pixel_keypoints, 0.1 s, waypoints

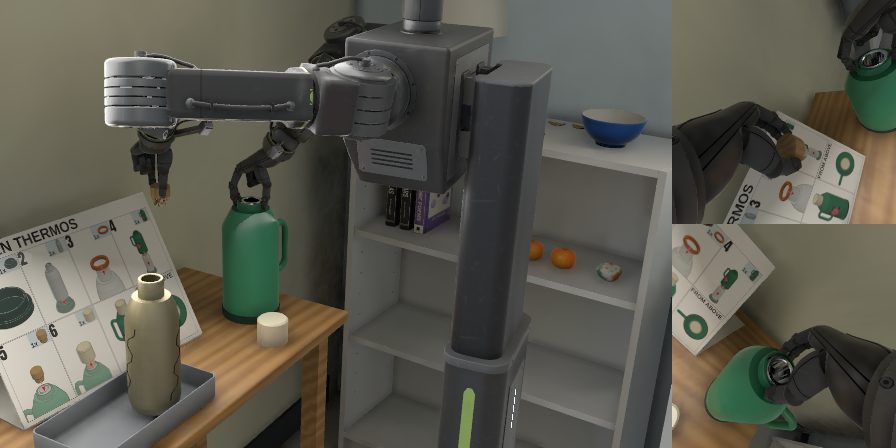R -169 -44 1780, -4 94 33, -90 -17 40, 45, tips 12 11 104, 20 68 105, 5 68 105, -8 36 47, -18 35 43. L -318 -66 1619, -4 94 34, 37 33 -87, 29, tips 13 -17 105, 20 -59 105, 5 -59 106, -8 -36 47, -18 -35 43. Base. Camera 828, 4 -94 -35

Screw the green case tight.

R414381501420473498409461506t506540485i498479496m500480495r500499501l500500500 L320349498325449502321441494t501484497i499507498m500506498r500500500l500500500 B501500501
